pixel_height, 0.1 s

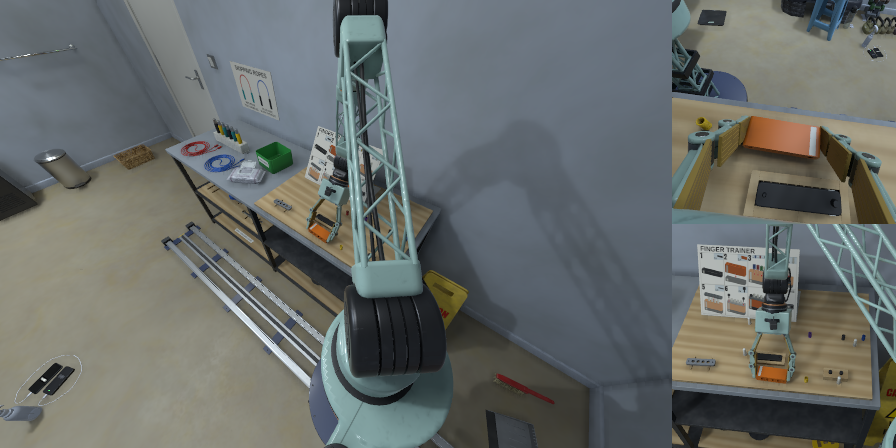R -76 817 666, -35 81 -47, -79 0 61, 113. Base. Camera 860, 0 75 66, 100 0 0

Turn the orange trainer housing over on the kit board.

R319231042500500500514
